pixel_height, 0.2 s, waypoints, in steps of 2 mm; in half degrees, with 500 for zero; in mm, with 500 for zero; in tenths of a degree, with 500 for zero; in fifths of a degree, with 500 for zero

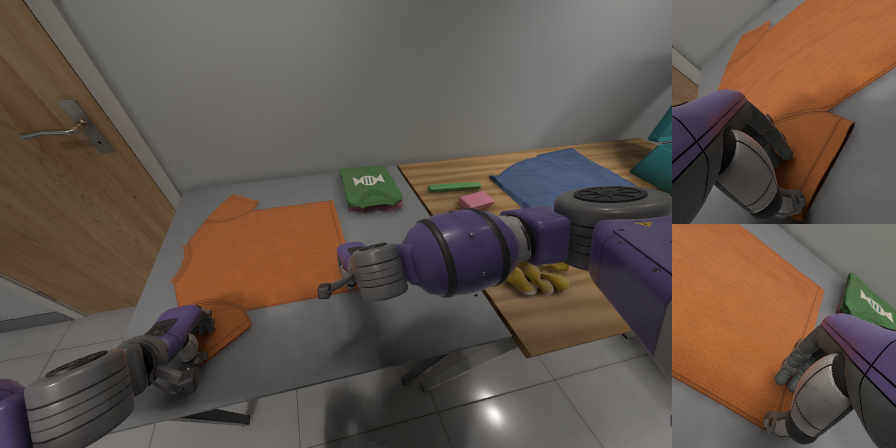R 26 476 270, 0 100 0, -20 0 98, 29, tips 15 25 124, 21 69 125, 4 69 125, -12 70 122. L -257 477 131, 0 100 0, 20 0 -98, 32, tips 15 -23 125, 21 -70 125, 4 -70 125, -12 -71 122. Base. Head -11 47. Camera 1283, 0 73 68, 100 0 0

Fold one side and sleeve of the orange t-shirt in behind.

R346277403500500500501t500500500i500500500m500499499r500500500 L204342402500500500500t500500500i500500500m500501500r500500500 B500500500 E501500
